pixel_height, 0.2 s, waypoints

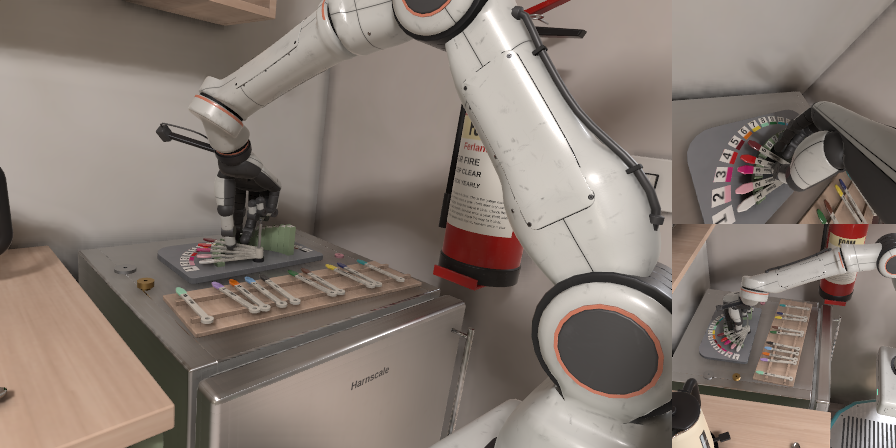R -180 265 879, 0 100 0, 22 0 97, 19, tips 22 46 176, 33 86 178, 9 85 178, -14 58 92, -31 57 82. Base. Camera 321, 3 24 97, 99 -11 0

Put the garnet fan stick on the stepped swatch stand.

R235229072500500500501t500501501i500501500m500500500r500499501l500500501 B500500499
